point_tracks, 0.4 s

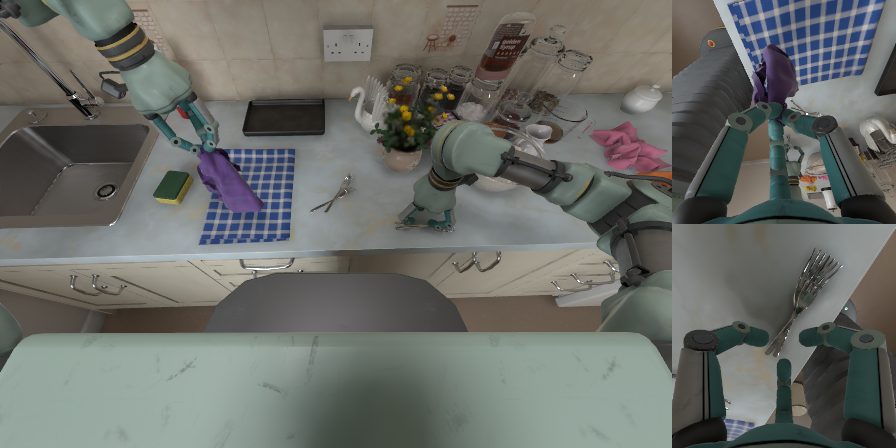R 213 -14 624, 0 49 87, -14 86 -49, 37, tips 0 -27 132, 23 13 133, -23 13 132. L -241 -152 462, 21 49 85, -33 -78 53, 2, tips 0 3 145, 11 -4 148, 0 -12 142. Base. Head 0 60. Camera 1485, 0 -50 -87
0: (436.1, 188.3, 0.520)
1: (419.0, 208.2, 0.638)
2: (419.6, 227.5, 0.610)
3: (0.000, -0.027, 0.132)
4: (0.023, 0.013, 0.133)
5: (-0.023, 0.013, 0.132)
10: (153.2, 78.6, 0.361)
11: (206.1, 138.2, 0.468)
12: (206.8, 145.2, 0.457)
13: (0.000, 0.003, 0.145)
14: (0.011, -0.004, 0.148)
15: (0.000, -0.012, 0.142)
base: (0.000, 0.000, 0.000)
head: (-0.002, 1.046)

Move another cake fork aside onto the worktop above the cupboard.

0: (417.6, 177.5, 0.528)
1: (407.8, 200.1, 0.645)
2: (400.4, 216.8, 0.620)
4: (0.023, 0.013, 0.132)
10: (153.1, 78.6, 0.361)
11: (205.4, 131.5, 0.480)
12: (207.5, 152.5, 0.446)
13: (0.000, -0.029, 0.120)
14: (-0.031, 0.018, 0.106)
15: (0.024, 0.014, 0.113)
